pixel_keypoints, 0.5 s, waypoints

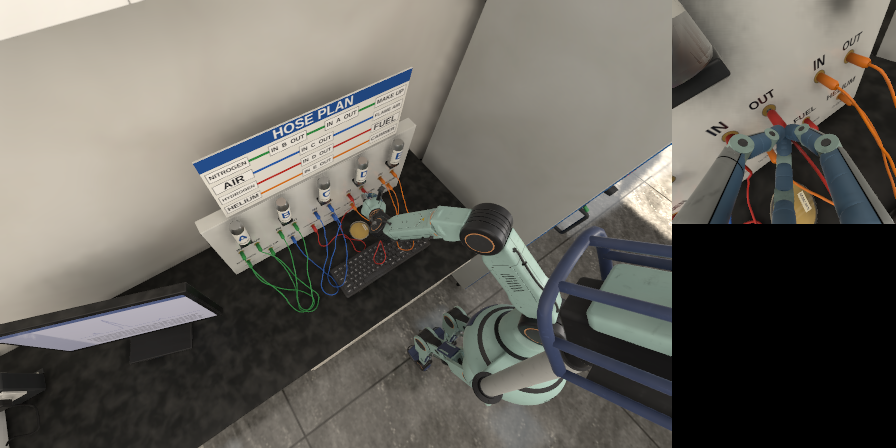R 129 -112 1244, -13 -52 84, 72 53 44, 0, tips 0 -7 148, 8 5 148, -7 4 149. Base. Camera 1216, 1 -46 -89

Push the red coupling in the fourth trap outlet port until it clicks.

R534474502525450499530457504t500519491i478487486m523486485 B500500500
